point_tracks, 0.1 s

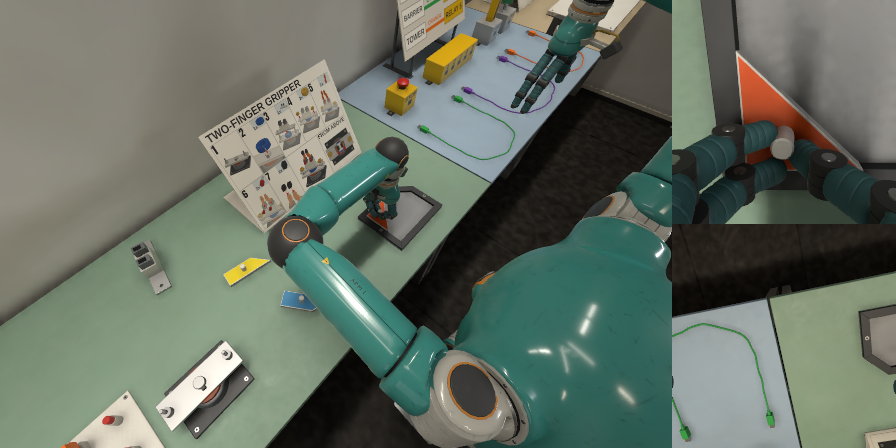R 444 -289 691, 2 54 84, -78 54 -33, 126, tips 0 -75 146, 12 74 147, -12 74 147. L 119 -32 889, 0 50 86, 68 63 -37, 3, tips 0 11 146, 12 -12 147, -12 -5 145. Base. Camera 768, -2 -54 -84
0: (574.5, 30.4, 0.591)
1: (559.6, 75.6, 0.715)
2: (520.9, 102.7, 0.668)
3: (0.000, -0.075, 0.146)
4: (0.012, 0.074, 0.147)
5: (-0.012, 0.074, 0.147)
10: (383.6, 185.4, 0.786)
11: (381.1, 214.1, 0.885)
12: (375.1, 209.1, 0.894)
13: (0.000, 0.011, 0.146)
14: (0.012, -0.012, 0.147)
15: (-0.012, -0.005, 0.145)
base: (0.000, 0.000, 0.000)

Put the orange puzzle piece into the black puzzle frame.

0: (574.4, 30.4, 0.591)
1: (559.5, 75.6, 0.716)
2: (520.8, 102.7, 0.668)
10: (383.4, 185.8, 0.787)
11: (381.2, 214.7, 0.886)
12: (374.7, 209.2, 0.895)
13: (0.000, 0.013, 0.146)
14: (0.012, -0.013, 0.147)
15: (-0.012, -0.007, 0.145)
